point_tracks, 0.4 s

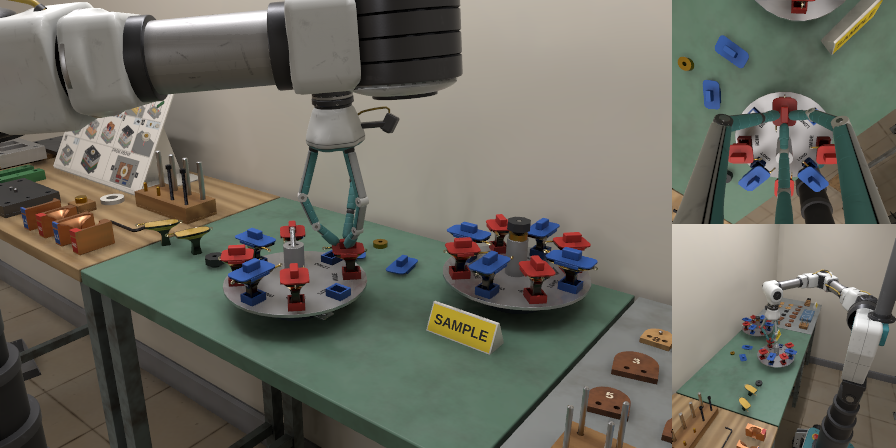R 11 20 1006, 7 93 36, -42 36 -84, 15, tips 0 -14 199, 12 8 200, -11 6 199. Base. Camera 496, -3 -93 -36
0: (336.3, 160.4, 0.963)
1: (346.6, 231.8, 1.021)
2: (337.3, 240.3, 0.992)
3: (0.000, -0.014, 0.199)
4: (0.012, 0.008, 0.200)
5: (-0.011, 0.006, 0.199)
base: (0.000, 0.000, 0.000)

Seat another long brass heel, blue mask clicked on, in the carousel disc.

0: (337.2, 144.8, 0.992)
1: (348.8, 213.6, 1.056)
2: (334.3, 224.8, 1.014)
3: (0.000, -0.022, 0.199)
4: (0.019, 0.011, 0.199)
5: (-0.019, 0.011, 0.199)
